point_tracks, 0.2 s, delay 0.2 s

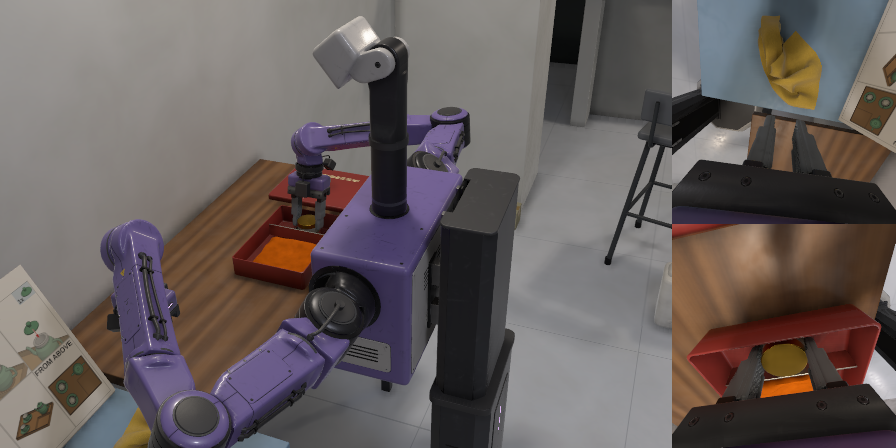R -70 -6 1884, -4 93 35, 92 17 -36, 51. L -303 214 1261, 5 85 52, -92 -16 35, 24. Base. Camera 1803, -5 -85 -53
0: (308.3, 175.0, 1.841)
1: (294.4, 218.3, 1.897)
2: (320.1, 223.1, 1.871)
10: (141.7, 292.9, 1.198)
11: (143.6, 347.1, 1.268)
12: (165.8, 353.0, 1.253)
base: (0.000, 0.000, 0.000)

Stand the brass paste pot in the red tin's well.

0: (308.3, 175.4, 1.842)
1: (291.4, 218.1, 1.900)
2: (323.2, 224.1, 1.868)
10: (141.6, 293.0, 1.197)
11: (143.6, 347.3, 1.268)
12: (165.8, 353.1, 1.253)
